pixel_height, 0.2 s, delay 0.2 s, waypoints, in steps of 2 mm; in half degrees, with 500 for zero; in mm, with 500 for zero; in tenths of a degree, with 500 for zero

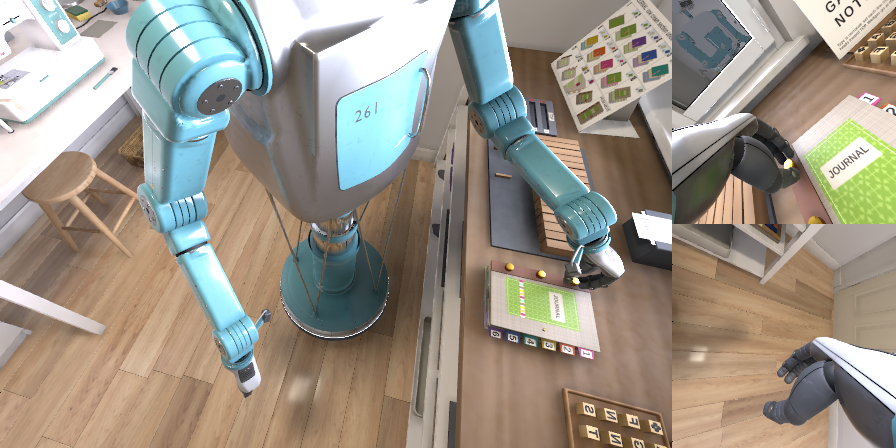R -240 845 122, -49 84 24, 40 46 -79, 40, tips 15 19 125, 21 74 125, 4 75 126. L 538 653 276, -1 100 0, -97 -1 24, 15, tips 15 -33 124, 23 -62 125, 6 -64 125. Base. Camera 1464, 0 84 55, 100 0 0

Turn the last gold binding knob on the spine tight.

R239368310499500499501t500499500i500500501m500499500 L575279406501416499497t500497501i501502501m500499500 B500500500
